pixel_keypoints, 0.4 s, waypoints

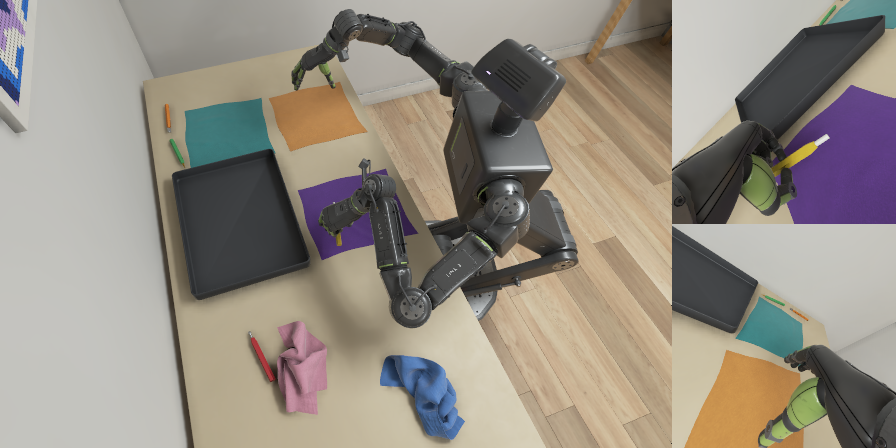R -69 -446 1308, 0 52 85, -100 3 -2, 96, tips 15 -12 123, 21 106 124, 4 106 125, -13 107 122, -28 104 102. L -1 12 1166, -1 52 85, 99 -11 7, 4, tips 18 -31 107, 19 -56 109, 6 -45 64, -10 -42 58, -21 -41 52. Base. Camera 1835, 0 -52 -85

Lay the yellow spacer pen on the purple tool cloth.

R476244500496292500460293500 L496450543499484540494485539t498499499i501506496m500500500r500500500l501501501 B500500500
